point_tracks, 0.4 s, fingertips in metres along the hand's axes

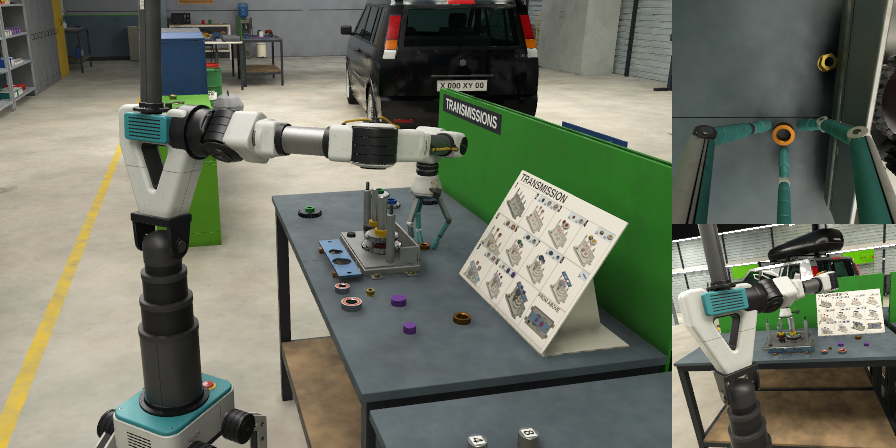R 246 57 1885, 0 95 31, -95 -10 29, 40, tips 0 -26 200, 23 13 200, -23 13 200. Base. Camera 665, 0 -95 -32
0: (424.9, 202.2, 1.847)
1: (433.8, 244.6, 1.876)
2: (412.6, 242.3, 1.894)
3 thumb: (0.000, -0.026, 0.200)
4 index: (0.023, 0.013, 0.200)
5 middle: (-0.023, 0.013, 0.200)
base: (0.000, 0.000, 0.000)

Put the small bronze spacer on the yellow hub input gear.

0: (424.9, 202.4, 1.847)
1: (431.1, 244.5, 1.879)
2: (415.3, 242.8, 1.892)
3 thumb: (0.000, -0.020, 0.200)
4 index: (0.016, 0.009, 0.200)
5 middle: (-0.016, 0.009, 0.200)
